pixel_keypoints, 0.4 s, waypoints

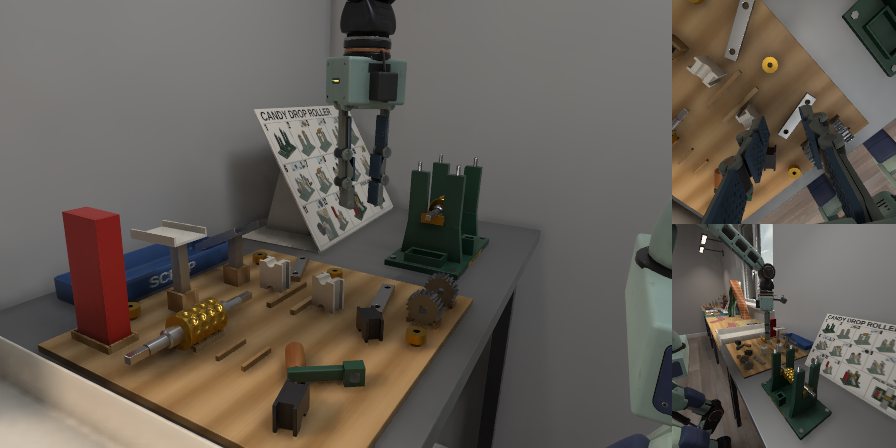R 37 -47 689, -2 96 28, 85 -13 50, 37. Base. Camera 312, 3 -96 -28

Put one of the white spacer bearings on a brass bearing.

R498371439480510431509498450 B500500500
